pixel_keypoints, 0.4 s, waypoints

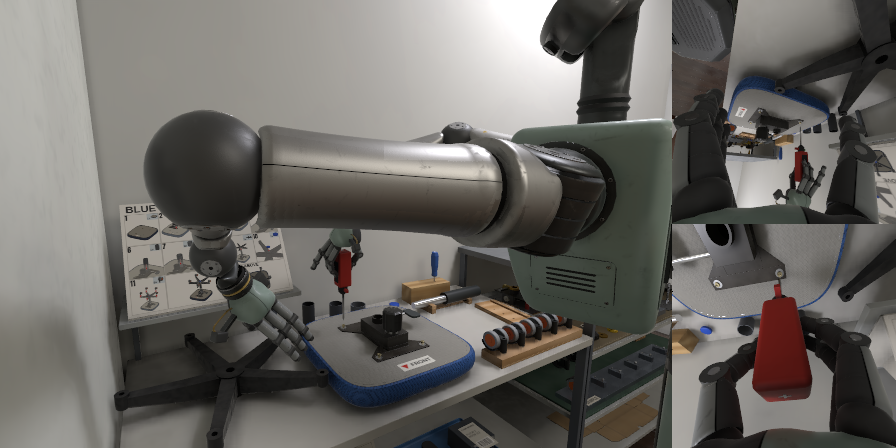R 15 130 1090, -12 89 44, -92 6 -38, 36, tips 0 -28 144, 23 24 146, 0 26 146, -23 79 145. L -127 226 740, 34 75 57, -80 -9 59, 126, tips 0 76 145, 23 -74 147, 0 -74 147, -23 -74 147. Base. Camera 568, -2 -99 -17

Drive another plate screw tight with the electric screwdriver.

R509516501510566498498568504t500530488i500478492m500476492r500501500 L410607499 B500500500
